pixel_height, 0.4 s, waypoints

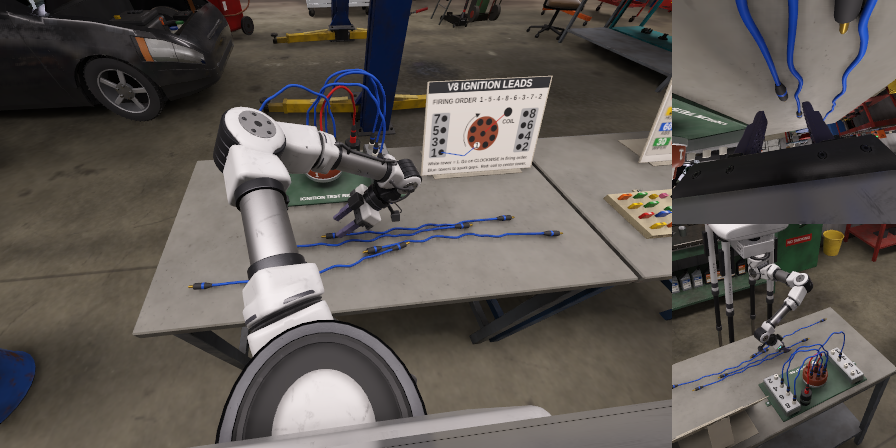R 10 556 431, -68 73 -9, 12 -1 -99, 50. Base. Head -6 52. Camera 611, 0 79 62, 100 0 0

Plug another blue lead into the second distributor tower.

R332231024500500504477 B500500500
